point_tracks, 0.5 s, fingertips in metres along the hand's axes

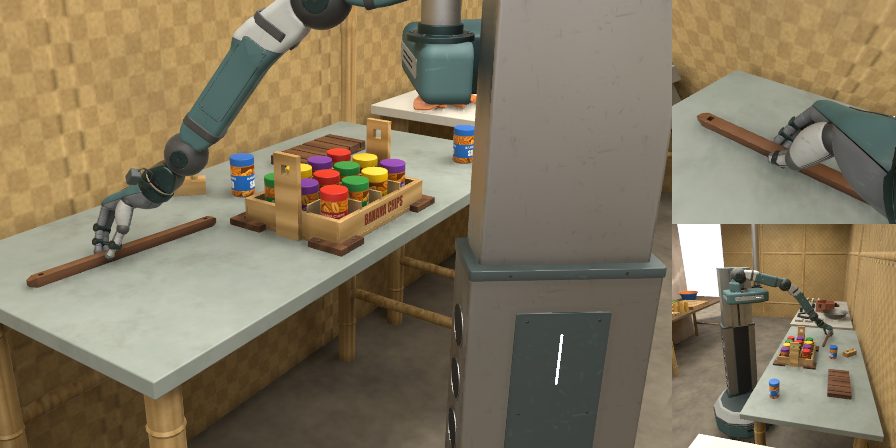R -413 46 1369, -31 95 2, -74 -25 63, 14, tips 16 33 126, 22 63 127, 4 62 128. Base. Camera 572, -1 -93 -37
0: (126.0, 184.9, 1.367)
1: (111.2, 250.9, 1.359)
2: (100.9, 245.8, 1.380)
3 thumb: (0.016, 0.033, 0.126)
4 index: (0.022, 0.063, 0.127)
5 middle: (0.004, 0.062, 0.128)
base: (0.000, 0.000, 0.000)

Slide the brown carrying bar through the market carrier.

0: (126.0, 185.2, 1.368)
1: (109.1, 250.2, 1.363)
2: (103.1, 247.2, 1.376)
3 thumb: (0.017, 0.062, 0.116)
4 index: (0.021, 0.047, 0.123)
5 middle: (0.004, 0.048, 0.124)
